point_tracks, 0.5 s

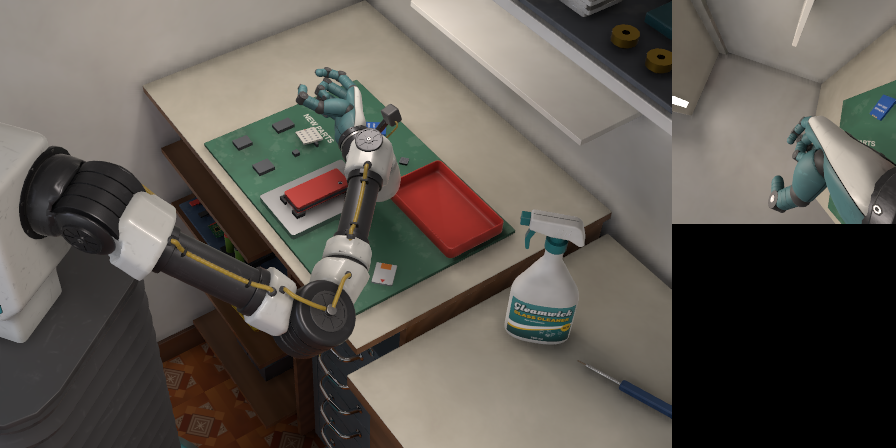R -50 -248 1698, -84 -54 9, 41 -52 75, 34, tips 15 13 110, 15 81 110, 6 44 75, -10 40 66, -21 39 59. Base. Camera 2172, -1 -68 -73
0: (365.2, 114.3, 1.687)
1: (299.1, 83.8, 1.677)
2: (312.7, 71.0, 1.718)
3: (0.015, 0.013, 0.110)
4: (0.015, 0.081, 0.110)
5: (0.006, 0.044, 0.075)
6: (-0.010, 0.040, 0.066)
7: (-0.021, 0.039, 0.059)
base: (0.000, 0.000, 0.000)

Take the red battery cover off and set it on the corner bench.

0: (371.7, 94.0, 1.644)
1: (303.1, 110.7, 1.682)
2: (312.4, 88.6, 1.714)
3: (0.015, 0.013, 0.109)
